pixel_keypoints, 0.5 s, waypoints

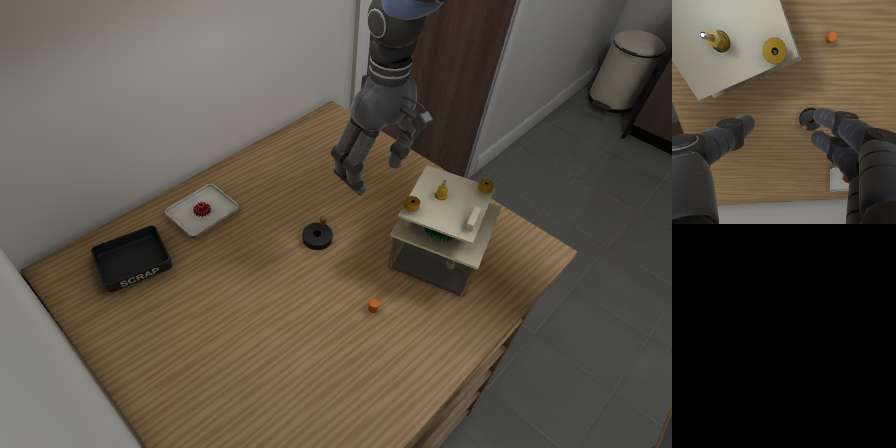R 67 -94 848, -5 67 74, -79 43 -44, 67, tips 0 -46 177, 15 44 178, -15 44 178. Base. Camera 754, 3 -67 -74

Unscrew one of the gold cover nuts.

R640314476649411452594400505t500500500i500500500m500500500 B500500500
